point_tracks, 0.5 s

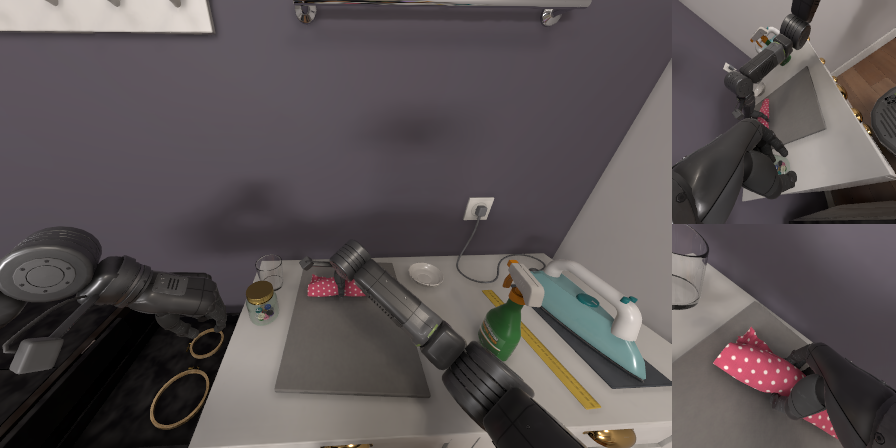R 18 197 680, 0 87 49, 1 -49 87, 36, tips 17 29 125, 22 79 127, 4 81 126, -14 71 123, -34 83 111. L -234 189 401, -5 78 63, -95 15 -27, 13, tips 14 -27 124, 15 -66 125, 6 -43 74, -10 -40 66, -22 -39 59. Base. Camera 745, 0 -87 -49
0: (341.4, 256.3, 0.621)
1: (341.0, 294.9, 0.656)
2: (340.8, 281.2, 0.705)
3: (0.017, 0.029, 0.125)
4: (0.022, 0.079, 0.127)
5: (0.004, 0.081, 0.126)
6: (-0.014, 0.071, 0.123)
7: (-0.034, 0.083, 0.111)
10: (178.7, 288.7, 0.326)
11: (194.2, 331.1, 0.397)
12: (214.4, 326.0, 0.406)
13: (0.014, -0.027, 0.124)
14: (0.015, -0.066, 0.125)
15: (0.006, -0.043, 0.074)
16: (-0.010, -0.040, 0.066)
17: (-0.022, -0.039, 0.059)
base: (0.000, 0.000, 0.000)

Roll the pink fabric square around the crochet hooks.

0: (341.5, 256.9, 0.622)
1: (341.1, 295.1, 0.658)
2: (340.9, 282.0, 0.704)
3: (0.017, 0.030, 0.124)
4: (0.022, 0.077, 0.127)
5: (0.004, 0.082, 0.126)
6: (-0.014, 0.064, 0.122)
10: (178.8, 288.5, 0.326)
11: (194.2, 330.9, 0.397)
12: (214.6, 325.8, 0.406)
14: (0.015, -0.067, 0.125)
15: (0.006, -0.044, 0.074)
16: (-0.010, -0.040, 0.065)
17: (-0.021, -0.039, 0.059)
